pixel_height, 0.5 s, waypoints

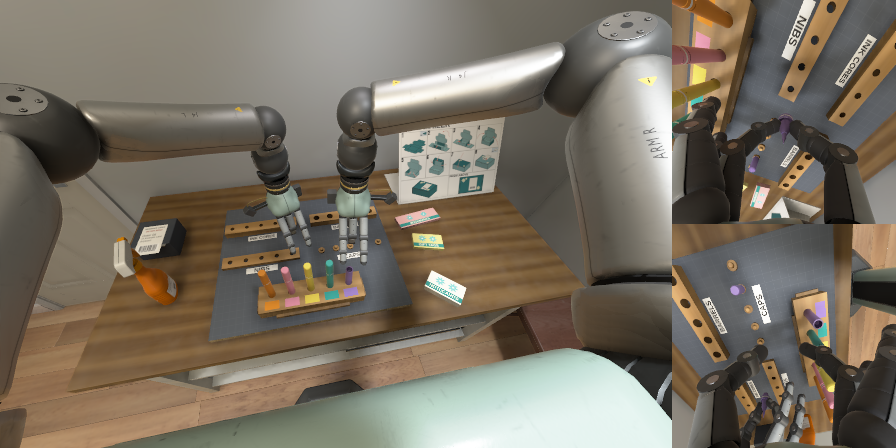R 37 495 380, -1 100 -5, 2 -5 -100, 36, tips 0 -28 145, 23 102 129, 0 26 146, -23 96 135. L -134 543 427, 4 100 -5, -50 6 86, 7, tips 0 14 144, 23 -77 145, 0 -10 146, -23 -77 146. Base. Camera 712, 0 78 63, 100 0 0

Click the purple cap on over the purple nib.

R367212194501512500499t500500500i500500500m500500500r500507494 L321229203500500500493t500486494i500500500m500521489r500500500 B500500500
